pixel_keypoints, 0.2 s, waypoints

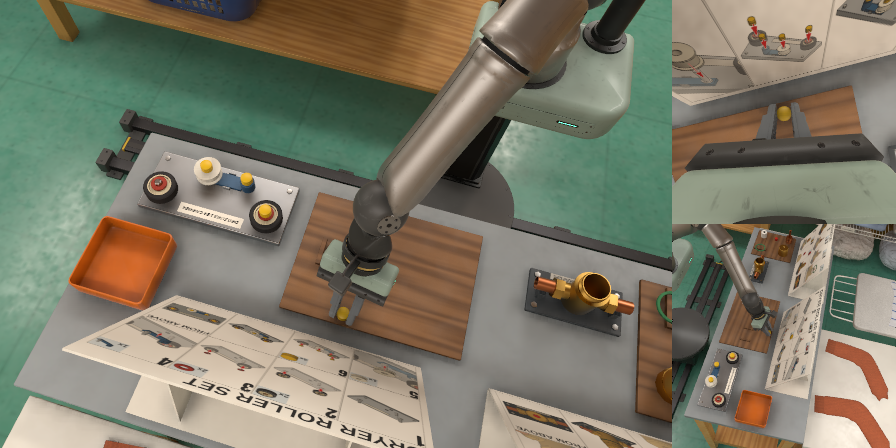R 12 145 839, -22 75 63, -90 -40 16, 19. Camera 843, 3 -43 -90

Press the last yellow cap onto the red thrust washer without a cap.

R519529451508617456492606454
